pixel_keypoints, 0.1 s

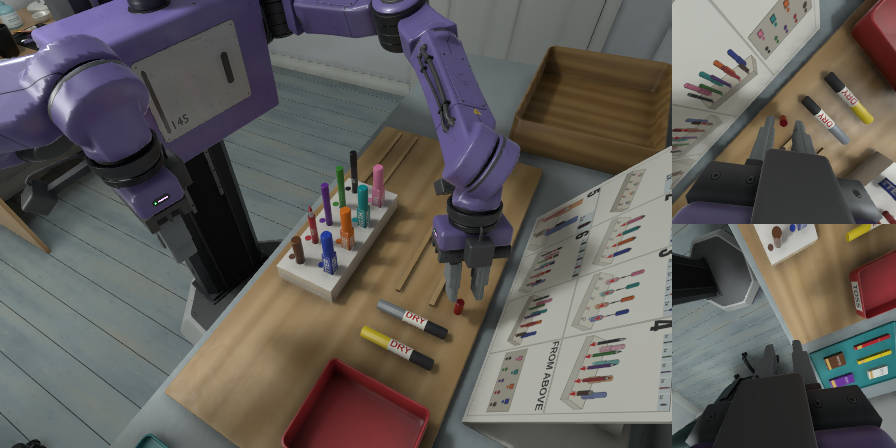R -201 23 515, 7 67 74, 69 50 -52, 25. L 192 98 613, 8 83 55, -100 8 2, 27. Base. Camera 610, -7 -66 -74

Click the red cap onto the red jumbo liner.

L630518538610614534637610534 B500500500
